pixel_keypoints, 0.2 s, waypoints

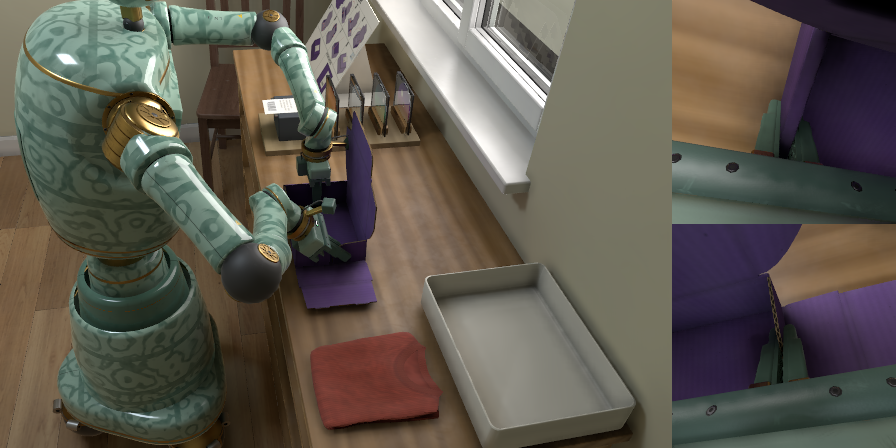R 16 64 1331, 69 47 56, 18 64 -75, 2. L -48 -64 1487, -4 76 64, 19 64 -75, 9. Base. Camera 931, 4 -77 -64

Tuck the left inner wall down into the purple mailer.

R467510505506546502508553506 L477400502480468501478455505 B500500500
